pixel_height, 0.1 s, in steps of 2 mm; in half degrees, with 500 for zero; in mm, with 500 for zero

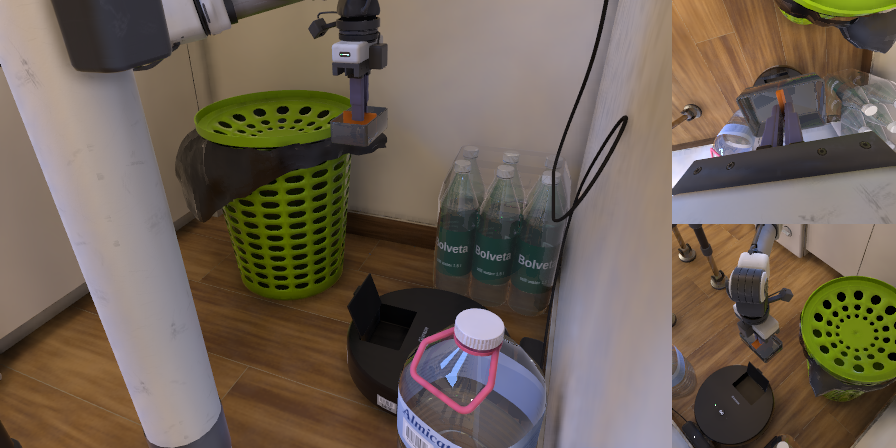R 32 248 836, 0 100 0, 42 0 91, 5. Camera 745, -2 49 87, 100 4 0

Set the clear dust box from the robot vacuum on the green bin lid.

R342094259500500500495
